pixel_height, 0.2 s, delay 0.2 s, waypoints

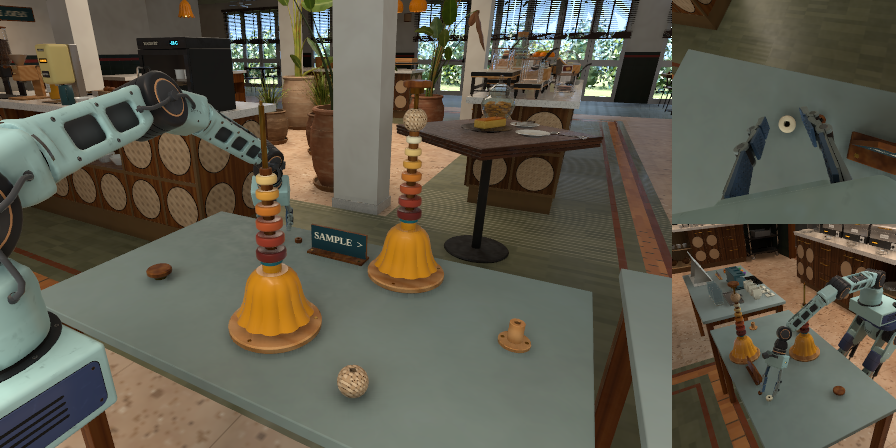R -175 465 1148, -2 84 54, 100 0 4, 56. Base. Camera 524, 0 38 93, 100 0 0

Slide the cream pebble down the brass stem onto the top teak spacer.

R276232028 B500500501
